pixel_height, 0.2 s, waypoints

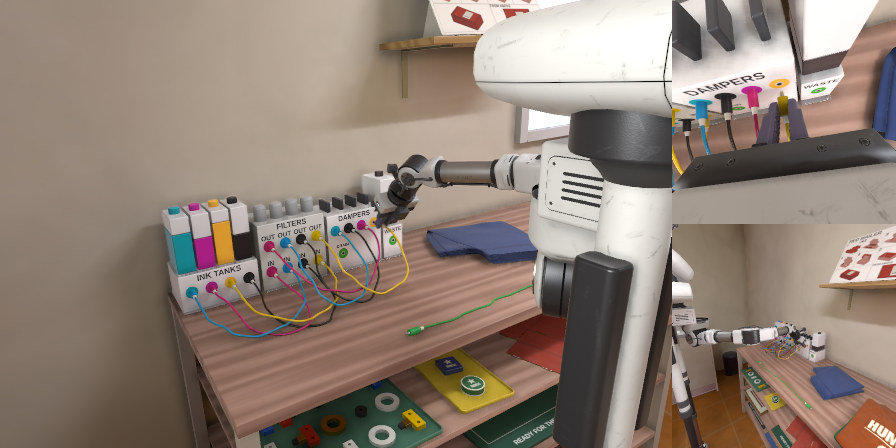R 104 405 1247, -31 74 59, 88 -1 48, 13. Base. Camera 532, -2 31 95, 100 6 0

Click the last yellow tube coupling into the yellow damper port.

R379221129500500500487 B500500500
